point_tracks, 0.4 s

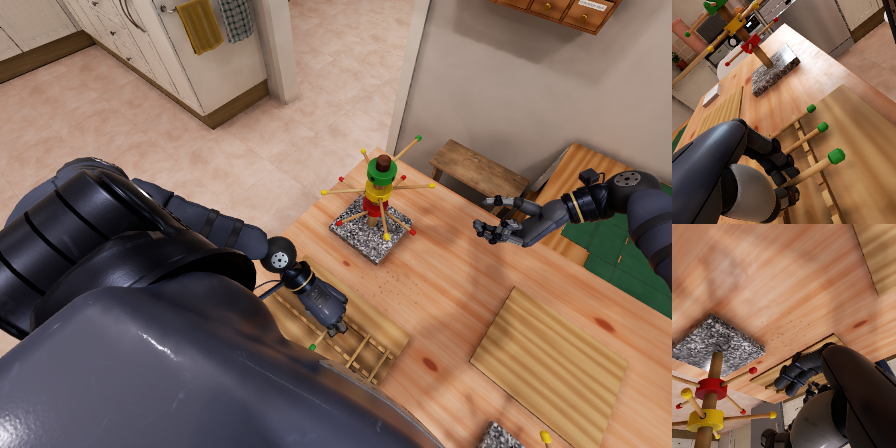R 314 -21 618, -92 -24 31, -3 83 56, 42, tips 15 18 125, 24 76 126, 7 75 125, -9 40 66, -21 39 59. L -15 234 672, 15 61 78, -76 -43 48, 4, tips 15 -38 125, 24 -56 126, 6 -57 125, -10 -43 56, -22 -42 51. Base. Head 38 59. Camera 763, 0 -51 -86
0: (548.5, 227.2, 0.581)
1: (488.3, 200.4, 0.600)
2: (479.0, 225.2, 0.635)
3: (0.015, 0.018, 0.125)
4: (0.024, 0.076, 0.126)
5: (0.007, 0.075, 0.125)
6: (-0.009, 0.040, 0.066)
7: (-0.021, 0.039, 0.059)
10: (318.3, 304.3, 0.578)
11: (324.5, 321.8, 0.677)
12: (332.3, 327.9, 0.666)
13: (0.015, -0.038, 0.125)
14: (0.024, -0.056, 0.126)
15: (0.006, -0.057, 0.125)
16: (-0.010, -0.043, 0.056)
17: (-0.022, -0.042, 0.051)
base: (0.000, 0.000, 0.000)
head: (0.660, 1.030)

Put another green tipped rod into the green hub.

0: (548.5, 227.2, 0.580)
1: (488.3, 200.4, 0.600)
2: (479.0, 225.2, 0.635)
3: (0.015, 0.018, 0.124)
10: (327.4, 277.7, 0.537)
11: (332.1, 303.4, 0.632)
12: (340.4, 306.7, 0.625)
13: (0.017, -0.049, 0.121)
14: (0.023, -0.051, 0.124)
15: (0.006, -0.052, 0.123)
17: (-0.021, -0.042, 0.051)
